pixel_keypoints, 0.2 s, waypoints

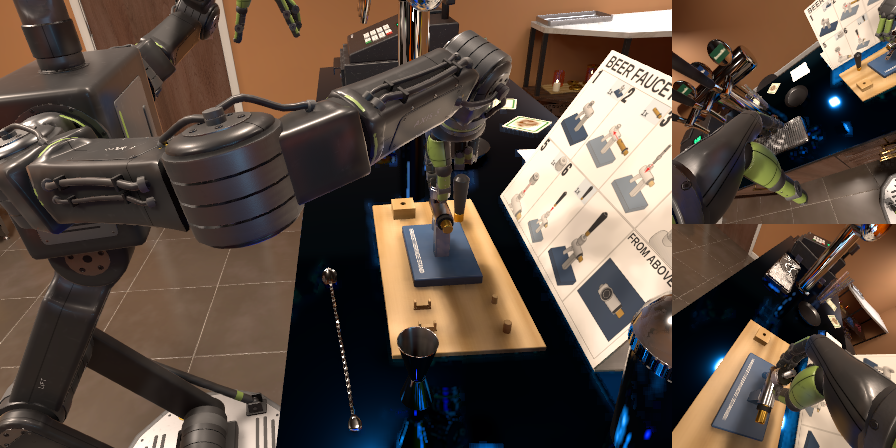R 155 -53 691, 8 85 52, 8 -52 85, 23, tips 14 29 123, 24 67 125, 7 67 125, -10 40 62, -21 39 56. L -140 -384 937, 8 85 52, -99 14 -8, 96, tips 15 12 123, 21 -106 124, 4 -106 125, -13 -107 122, -28 -104 102. Base. Camera 1406, -8 -85 -53

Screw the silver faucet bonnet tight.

R604327501596450517607438488t504515496i499491498m500492498r500500496l500500497 L421127501402220501459211501 B500500500
